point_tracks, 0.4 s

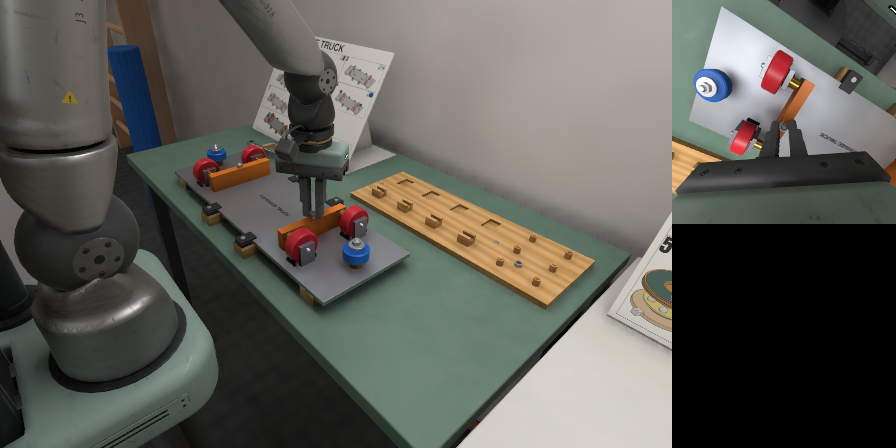R -39 -26 713, -1 84 55, -96 -16 22, 12. Base. Camera 423, 1 -84 -55
0: (311.1, 143.1, 0.647)
1: (321.2, 209.6, 0.709)
2: (303.7, 206.9, 0.716)
base: (0.000, 0.000, 0.000)

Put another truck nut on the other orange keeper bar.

0: (311.1, 143.1, 0.647)
1: (324.0, 210.1, 0.708)
2: (301.0, 206.4, 0.717)
